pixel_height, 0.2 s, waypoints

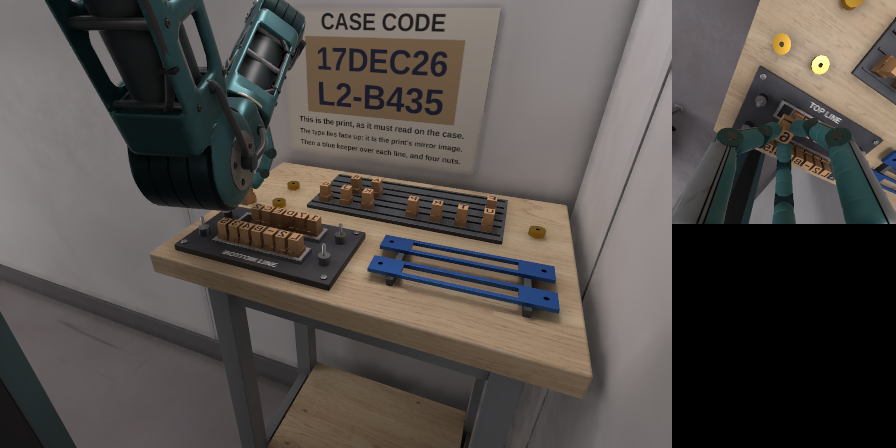R -154 266 607, -3 100 -4, 92 1 -39, 16, tips 0 -13 152, 15 9 153, -15 9 153. Base. Camera 354, -1 50 87, 100 1 0

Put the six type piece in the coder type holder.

R244190072499501499485t500505497i486494493m515494493 B500500500
